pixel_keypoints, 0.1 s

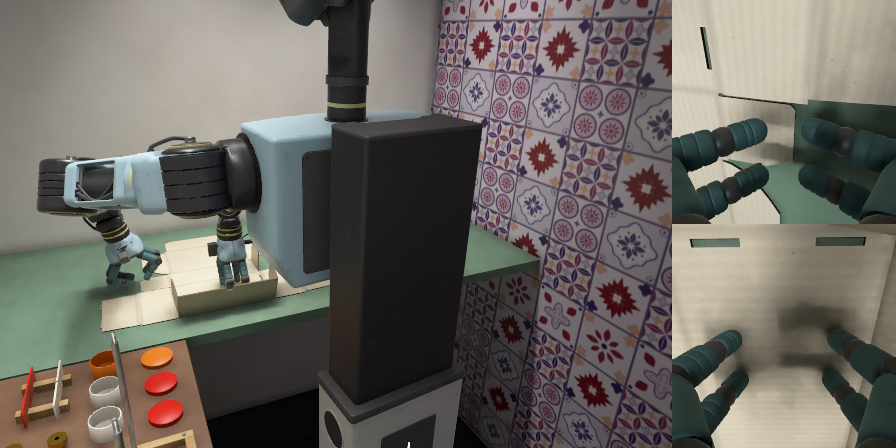R -254 153 1194, -2 93 37, 41 35 -84, 63, tips 19 -39 131, 19 40 131, -19 39 131, -19 -38 131. L -484 145 1203, 24 85 46, -88 39 -27, 20, tips 19 18 110, 19 -18 109, -19 -18 109, -19 18 109. Base. Camera 607, 1 -93 -37

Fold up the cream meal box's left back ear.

R395533506394585509402610502t500494500i500504501m500505500r500494501 L285525502300589502312581501i500500501m500500500r500500501
